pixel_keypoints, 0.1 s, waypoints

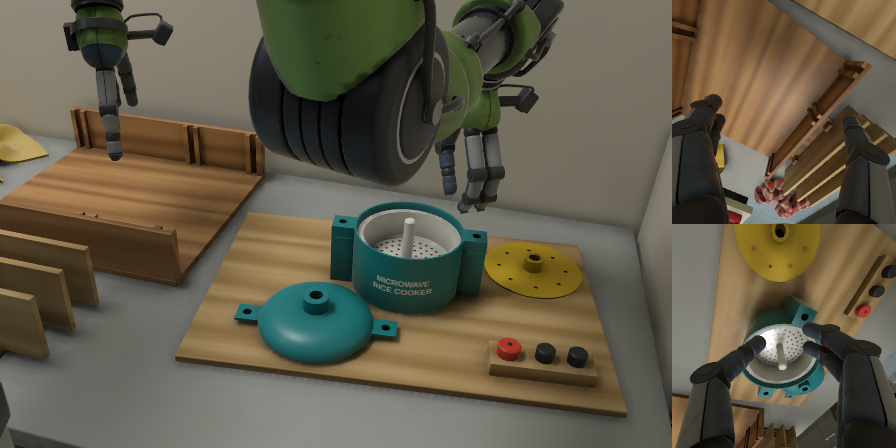R 158 -41 840, -1 91 41, 32 40 -86, 40, tips 0 -29 146, 12 28 146, -12 28 146. L -288 -137 885, -1 81 59, 18 58 -79, 126, tips 0 75 145, 12 -74 147, -12 -74 147. Base. Camera 1340, 3 -85 -52

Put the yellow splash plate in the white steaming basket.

R679342531655462531680490528t500500500i500500500m500501501 L268213502280384500288311501 B500500500
